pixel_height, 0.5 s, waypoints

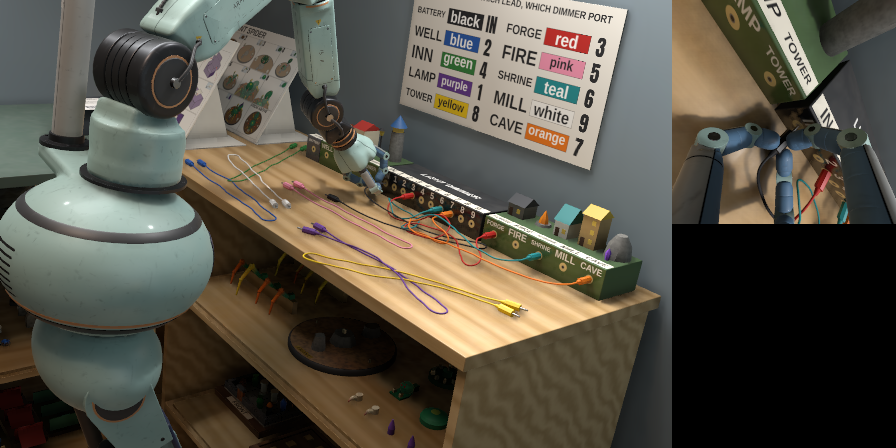R 151 510 1681, 57 72 41, 80 -36 -49, 11, tips 0 -14 132, 10 6 132, -13 8 132. Base. Camera 539, 4 34 94, 99 -11 0

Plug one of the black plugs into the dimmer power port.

R377182032511501485489t500502499i499500500m503497498 B499500500
